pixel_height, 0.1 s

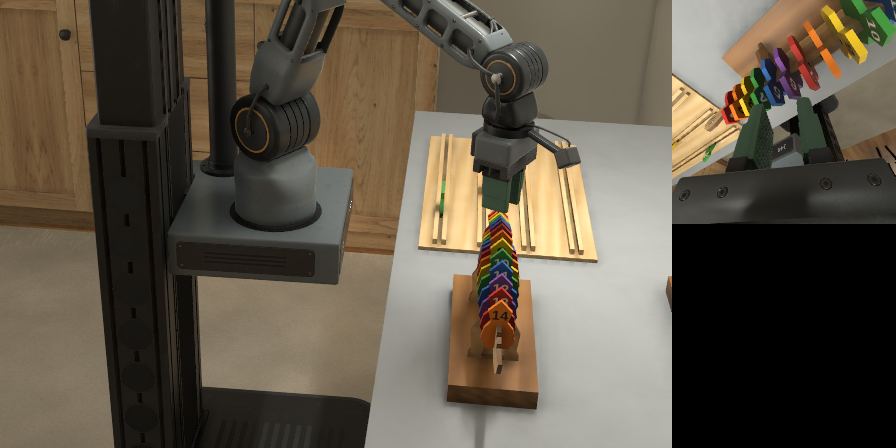R 250 675 1404, 0 100 -1, -56 -1 -83, 26. Base. Camera 888, 1 46 89, 100 -2 0

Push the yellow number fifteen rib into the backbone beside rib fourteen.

R499190204501513499500
